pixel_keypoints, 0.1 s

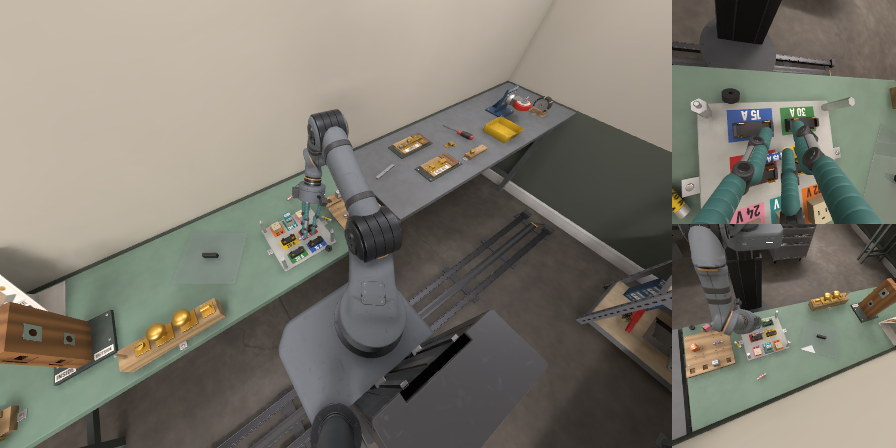R -115 31 945, -14 91 40, -21 36 -91, 30. Base. Camera 879, 0 -57 -82

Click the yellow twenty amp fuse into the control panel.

R474461484473500485469507484 B500500500
